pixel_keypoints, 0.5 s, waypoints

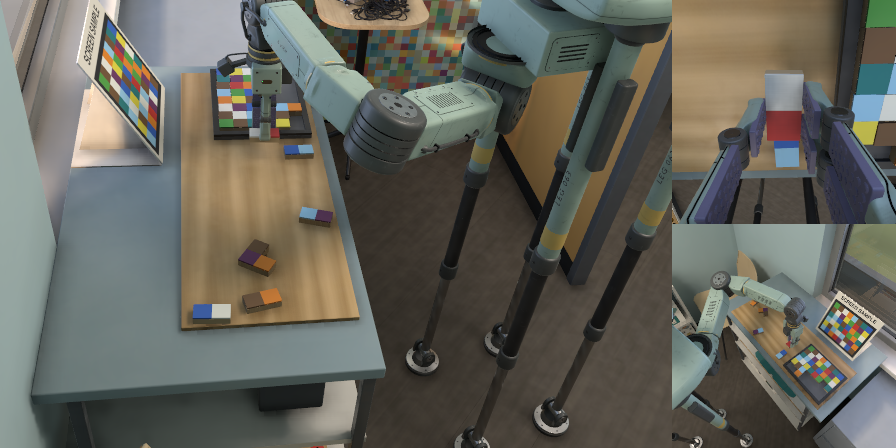R -136 -186 1395, -8 75 66, -12 -66 74, 27. Base. Camera 879, 9 -74 -66

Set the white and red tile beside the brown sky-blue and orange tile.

R449220576448307575446292568
